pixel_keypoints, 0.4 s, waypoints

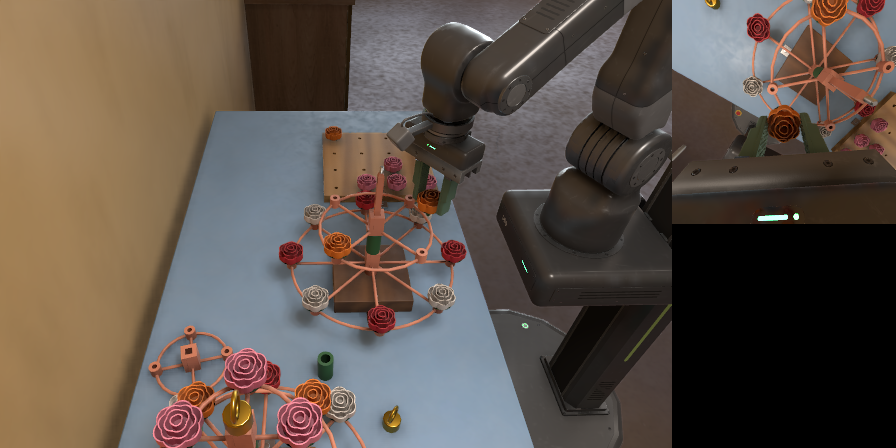R 149 -40 749, -2 73 68, -65 -53 55, 39. Base. Camera 727, 2 -73 -68

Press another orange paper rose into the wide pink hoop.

R606383473606497476580469474 B500500500
